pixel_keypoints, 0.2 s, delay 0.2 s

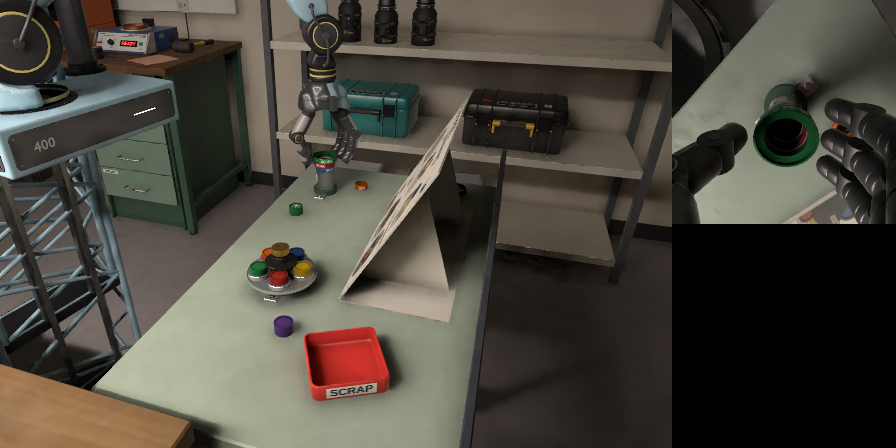R -29 -172 1230, 0 88 48, 91 -21 37, 67, tips 0 -46 176, 30 44 178, 0 45 178, -30 44 178. Camera 553, -1 -87 -49

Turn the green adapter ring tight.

R486322499482404480492384519t500500500i500500500m500500500r500500500
